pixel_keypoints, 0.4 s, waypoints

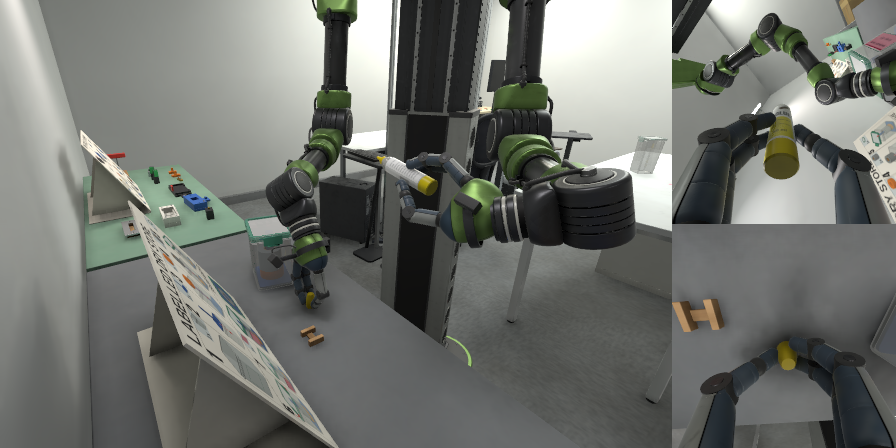R -52 160 738, 0 92 39, -57 -32 76, 10, tips 0 -13 144, 12 14 146, -12 14 146. L 116 -72 540, -59 -49 64, -61 79 5, 16, tips 0 16 144, 12 -17 146, -12 -15 146. Base. Camera 457, -1 -92 -39

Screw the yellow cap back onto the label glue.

R478510491477593487471587475t500519491i500484493m500483493 L638484501569438500577422502t500480491i500517493m500514494 B500500501
